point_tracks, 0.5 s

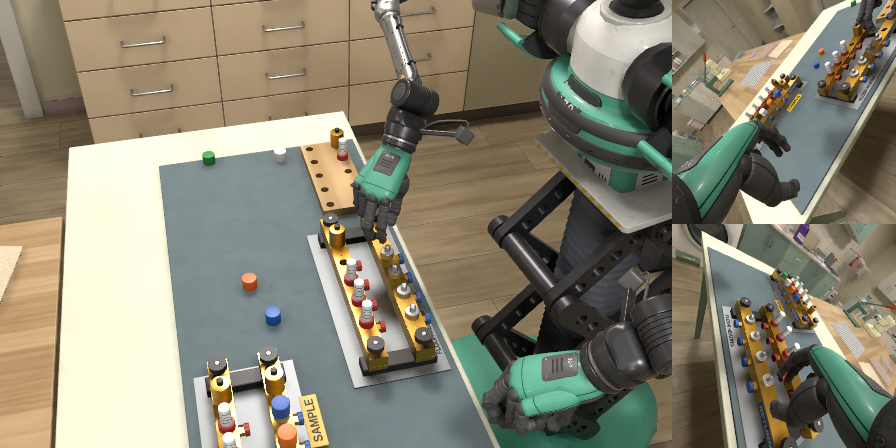R 84 5 1297, -2 78 63, -52 53 -67, 33, tips 15 23 124, 24 72 125, 6 71 125, -10 40 66, -21 39 59. L 234 235 920, 0 76 65, 98 13 -16, 42, tips 15 -18 124, 24 -75 126, 6 -75 125, -9 -40 66, -21 -39 60. Base. Camera 945, 0 -76 -65
0: (388.9, 168.2, 1.222)
1: (391.7, 217.9, 1.315)
2: (376.7, 234.5, 1.279)
3: (0.015, 0.023, 0.124)
4: (0.024, 0.072, 0.125)
5: (0.006, 0.071, 0.125)
6: (-0.010, 0.040, 0.066)
7: (-0.021, 0.039, 0.059)
10: (546.1, 353.2, 0.842)
11: (554.6, 421.5, 0.915)
12: (502.6, 412.8, 0.925)
13: (0.015, -0.018, 0.124)
14: (0.024, -0.075, 0.126)
15: (0.006, -0.075, 0.125)
16: (-0.009, -0.040, 0.066)
17: (-0.021, -0.039, 0.060)
base: (0.000, 0.000, 0.000)

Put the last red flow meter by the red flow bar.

0: (368.1, 124.7, 1.305)
1: (372.5, 173.4, 1.400)
2: (358.9, 188.7, 1.363)
7: (-0.021, 0.039, 0.060)
10: (546.1, 352.5, 0.842)
11: (554.4, 420.9, 0.915)
12: (502.7, 412.2, 0.925)
14: (0.023, -0.074, 0.126)
